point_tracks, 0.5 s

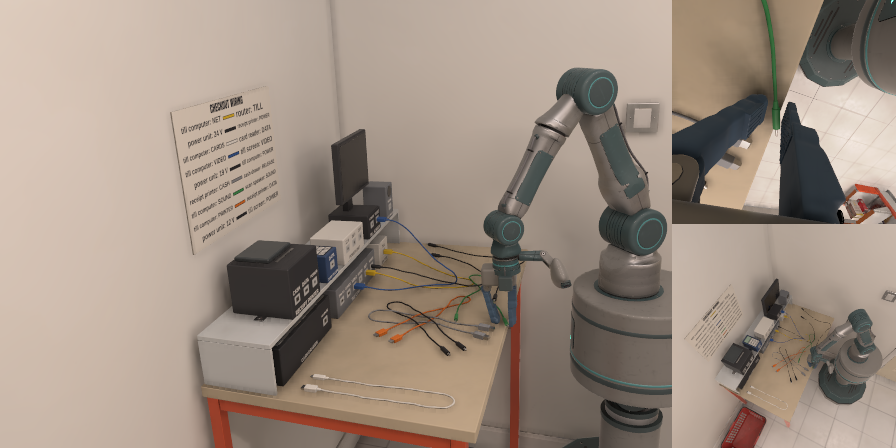R 439 243 1608, 13 95 29, 94 -3 -34, 22. Base. Camera 1594, -8 -95 -31
0: (505.4, 275.2, 1.573)
1: (499.5, 318.7, 1.615)
2: (516.6, 319.1, 1.601)
base: (0.000, 0.000, 0.000)

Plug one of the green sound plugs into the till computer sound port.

0: (503.6, 276.1, 1.575)
1: (497.8, 319.5, 1.617)
2: (514.9, 319.8, 1.603)
